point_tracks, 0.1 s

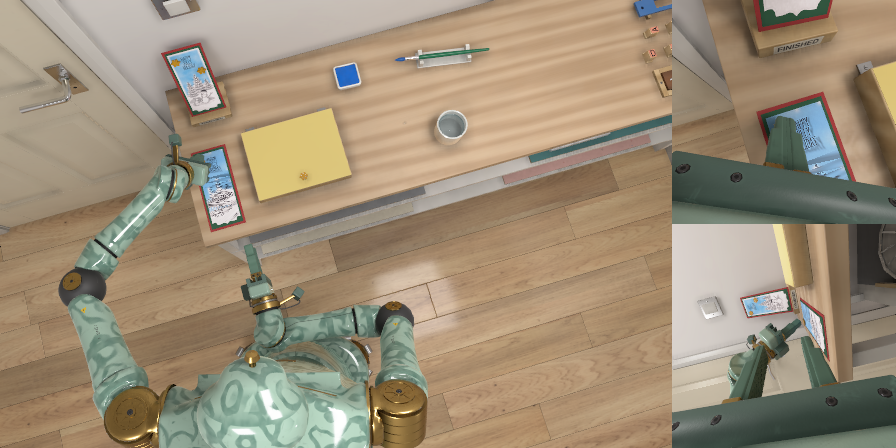R -210 67 1405, -29 -93 23, 2 23 97, 40. L -358 -169 1491, 13 -38 92, 97 23 -4, 0. Base. Camera 1471, -1 -16 -99
0: (262.7, 297.0, 1.378)
1: (247.8, 248.1, 1.376)
2: (251.8, 252.6, 1.434)
10: (181.0, 171.9, 1.381)
11: (201.8, 159.1, 1.491)
12: (194.5, 157.4, 1.491)
base: (0.000, 0.000, 0.000)

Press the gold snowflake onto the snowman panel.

0: (262.8, 297.0, 1.378)
1: (247.9, 248.1, 1.376)
2: (251.9, 252.6, 1.434)
